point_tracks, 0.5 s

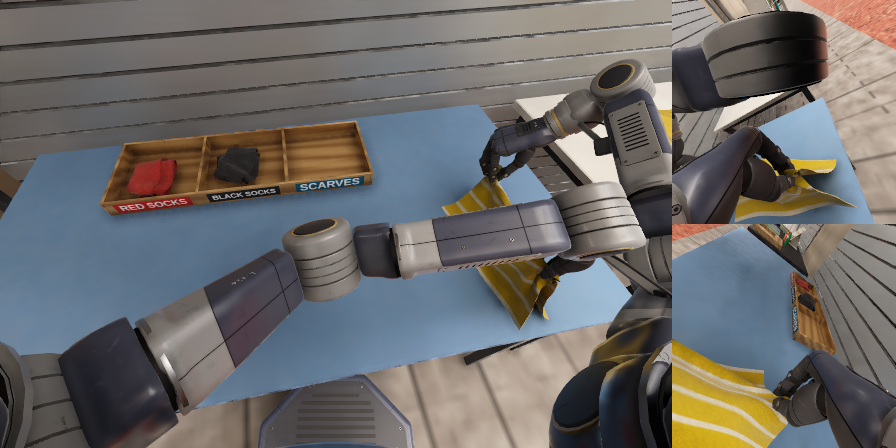R 353 -108 641, 1 56 83, -98 -15 11, 0, tips 16 37 124, 21 49 125, 6 49 125, -12 47 122, -28 49 109. L 373 81 494, 0 57 82, -87 40 -28, 0, tips 14 -37 125, 22 -50 126, 7 -49 127, -13 -47 122, -27 -49 110. Base. Head 0 55. Camera 1377, 0 -57 -82
0: (520.9, 130.3, 0.542)
1: (497.3, 175.4, 0.640)
2: (488.0, 174.2, 0.642)
3: (0.016, 0.037, 0.124)
4: (0.021, 0.049, 0.125)
5: (0.006, 0.049, 0.125)
6: (-0.012, 0.047, 0.122)
7: (-0.028, 0.049, 0.109)
10: (605.2, 232.0, 0.395)
11: (547.3, 272.3, 0.491)
12: (555.0, 267.1, 0.497)
13: (0.014, -0.037, 0.125)
14: (0.022, -0.050, 0.126)
15: (0.007, -0.049, 0.127)
16: (-0.013, -0.047, 0.122)
17: (-0.027, -0.049, 0.110)
base: (0.000, 0.000, 0.000)
head: (-0.001, 0.961)

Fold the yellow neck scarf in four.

0: (530.7, 96.6, 0.481)
1: (502.9, 152.2, 0.579)
2: (492.6, 151.0, 0.582)
3: (0.019, 0.072, 0.107)
4: (0.019, 0.028, 0.115)
5: (0.005, 0.040, 0.120)
7: (-0.028, 0.050, 0.109)
10: (626.0, 208.0, 0.347)
11: (557.2, 258.0, 0.443)
12: (565.6, 252.4, 0.448)
13: (0.020, -0.074, 0.106)
14: (0.019, -0.029, 0.115)
15: (0.005, -0.037, 0.120)
16: (-0.013, -0.048, 0.122)
